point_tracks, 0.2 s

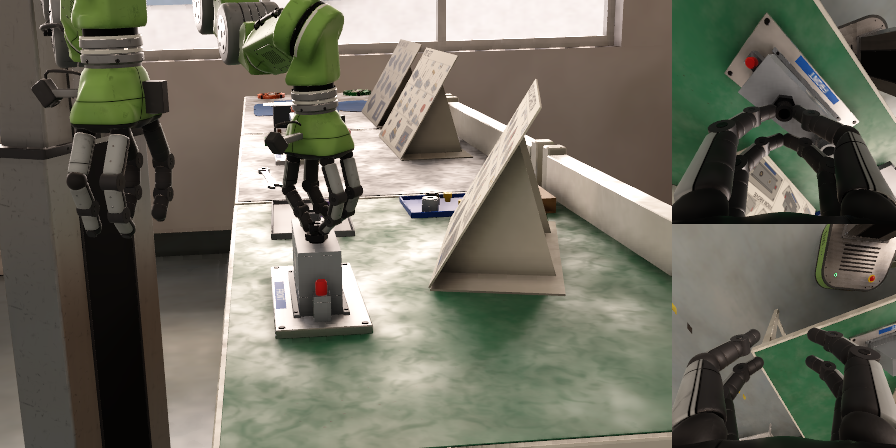R -212 -10 899, 3 97 25, 26 -25 93, 52, tips 18 -34 147, 18 34 146, -18 34 147, -18 -33 146. L -15 -6 1196, 8 95 29, -74 -14 65, 13, tips 18 14 146, 18 -15 146, -18 -5 143, -18 5 143. Base. Camera 412, -3 -97 -24
0: (115.1, 94.3, 0.869)
1: (107.9, 222.2, 0.865)
2: (142.3, 205.2, 0.932)
3: (0.018, -0.034, 0.147)
4: (0.018, 0.034, 0.146)
5: (-0.018, 0.034, 0.147)
6: (-0.018, -0.033, 0.146)
10: (316.5, 131.2, 1.161)
11: (315.0, 217.1, 1.207)
12: (333.2, 220.5, 1.185)
13: (0.018, 0.014, 0.146)
14: (0.018, -0.015, 0.146)
15: (-0.018, -0.005, 0.143)
16: (-0.018, 0.005, 0.143)
base: (0.000, 0.000, 0.000)

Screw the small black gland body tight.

0: (115.2, 94.3, 0.869)
1: (108.0, 222.1, 0.865)
2: (142.4, 205.2, 0.932)
4: (0.018, 0.034, 0.147)
6: (-0.018, -0.034, 0.146)
10: (318.1, 132.1, 1.158)
11: (324.6, 218.8, 1.199)
12: (329.8, 222.0, 1.181)
13: (0.018, -0.002, 0.139)
14: (0.018, 0.010, 0.134)
15: (-0.018, 0.010, 0.135)
16: (-0.018, -0.010, 0.135)
